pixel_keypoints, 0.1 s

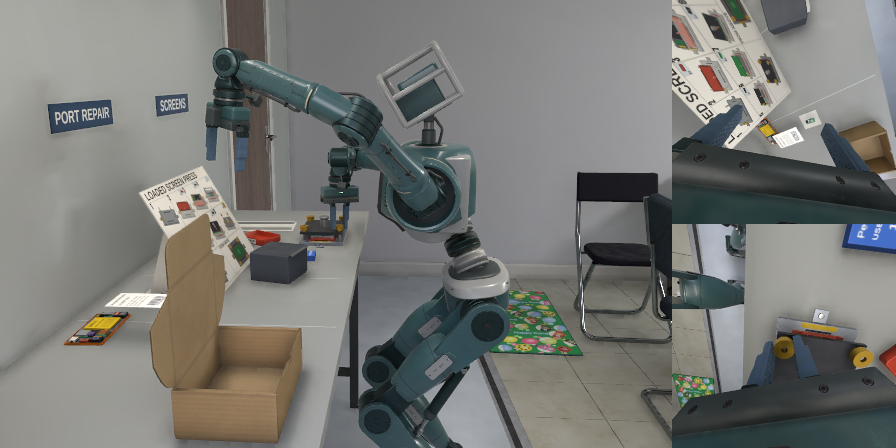R 11 4 1894, 0 98 21, -96 6 -28, 26. L -245 -141 1347, -11 96 26, 65 27 -71, 110. Base. Camera 504, -1 -97 -23

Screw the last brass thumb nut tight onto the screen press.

R503443502508501496497500507 L392322500 B500500500
